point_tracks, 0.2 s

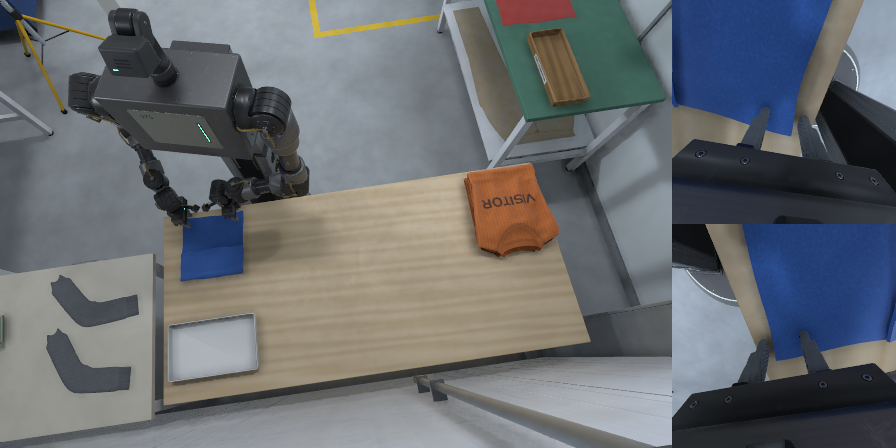R -631 -15 1698, 6 39 92, 13 91 -39, 42. L -430 -43 1697, 6 39 92, -14 -91 39, 40. Base. Camera 1590, -5 -32 -95
0: (175.9, 207.6, 1.588)
1: (188.0, 213.0, 1.710)
2: (187.7, 226.1, 1.686)
10: (225.8, 200.8, 1.587)
11: (234.3, 206.7, 1.709)
12: (234.8, 219.4, 1.686)
base: (0.000, 0.000, 0.000)

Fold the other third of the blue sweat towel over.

0: (176.2, 207.8, 1.591)
1: (188.2, 213.2, 1.713)
2: (188.0, 226.4, 1.689)
10: (226.1, 201.2, 1.591)
11: (234.5, 207.0, 1.713)
12: (235.1, 219.7, 1.689)
